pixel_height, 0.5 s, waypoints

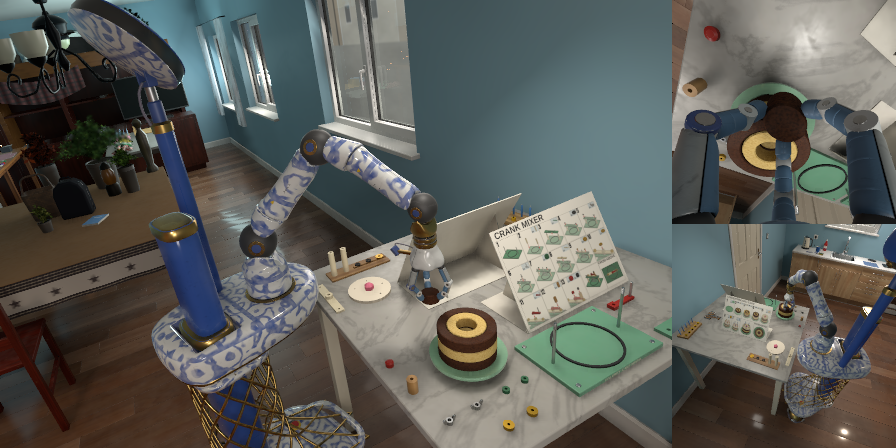R 146 698 1008, 0 100 1, 90 0 44, 40, tips 0 -27 146, 24 14 146, -26 14 146. Base. Camera 876, -7 41 91, 99 16 0

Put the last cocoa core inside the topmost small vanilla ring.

R460305176500500500485t500508497i491495497m510494496 B500500500
